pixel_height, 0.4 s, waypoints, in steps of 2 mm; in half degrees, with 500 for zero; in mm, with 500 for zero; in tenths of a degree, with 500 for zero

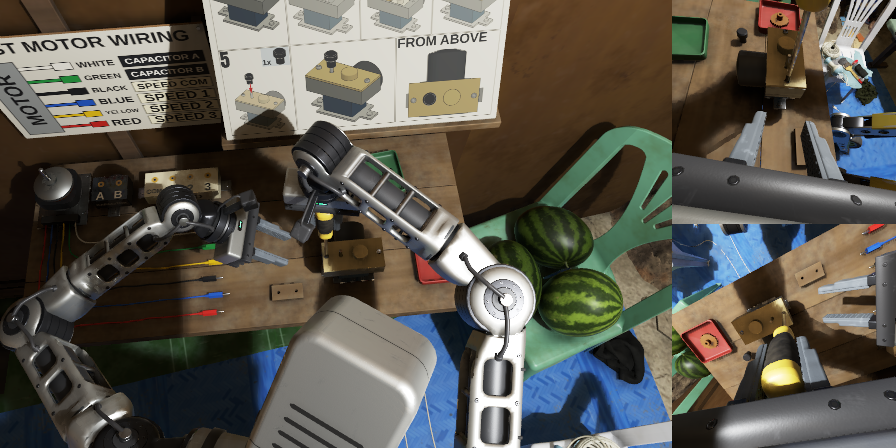R -17 851 392, 0 100 -2, -99 1 11, 29. L -97 972 392, 73 68 -5, -8 0 -100, 40. Base. Camera 1860, 0 91 41, 100 0 0

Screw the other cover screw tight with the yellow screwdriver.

R325220503500609500490 L281247444500500501500 B500500500
